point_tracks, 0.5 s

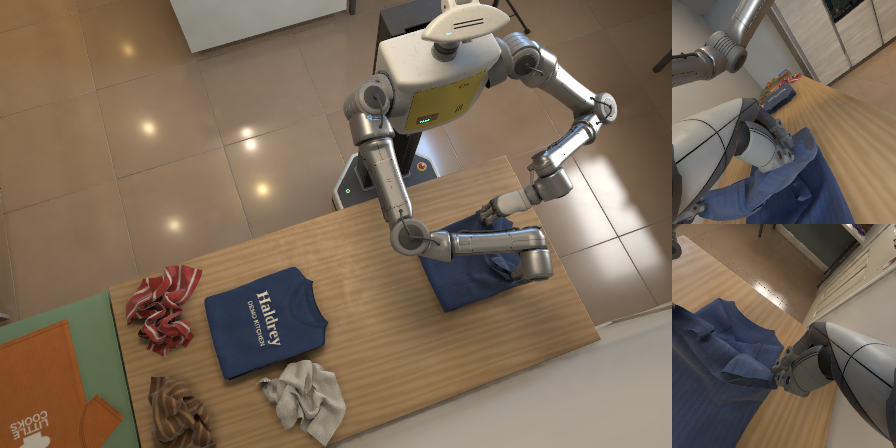R 560 159 1532, -31 41 86, 89 -19 41, 0, tips 18 46 133, 27 54 136, 6 50 135, -11 51 132. L 488 -29 1598, -31 41 86, 89 -19 41, 0, tips 17 -43 135, 26 -59 136, 6 -59 135, -11 -53 132. Base. Camera 2459, 0 -33 -94
0: (541.0, 260.9, 1.429)
1: (512.8, 274.8, 1.528)
2: (517.5, 273.3, 1.536)
3: (0.018, 0.046, 0.133)
4: (0.027, 0.054, 0.136)
5: (0.006, 0.050, 0.135)
6: (-0.011, 0.051, 0.132)
10: (508.2, 197.2, 1.495)
11: (488.0, 213.4, 1.603)
12: (483.2, 214.6, 1.594)
13: (0.017, -0.043, 0.135)
14: (0.026, -0.059, 0.136)
15: (0.006, -0.059, 0.135)
16: (-0.011, -0.053, 0.132)
base: (0.000, 0.000, 0.000)

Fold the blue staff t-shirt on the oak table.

0: (546.6, 260.7, 1.491)
1: (516.9, 275.1, 1.584)
2: (521.2, 273.8, 1.594)
3: (0.020, 0.062, 0.126)
4: (0.022, 0.040, 0.130)
5: (0.006, 0.045, 0.132)
10: (515.3, 199.9, 1.557)
11: (492.8, 216.1, 1.660)
12: (488.6, 217.0, 1.650)
13: (0.019, -0.065, 0.126)
14: (0.023, -0.044, 0.130)
15: (0.006, -0.054, 0.133)
16: (-0.011, -0.053, 0.131)
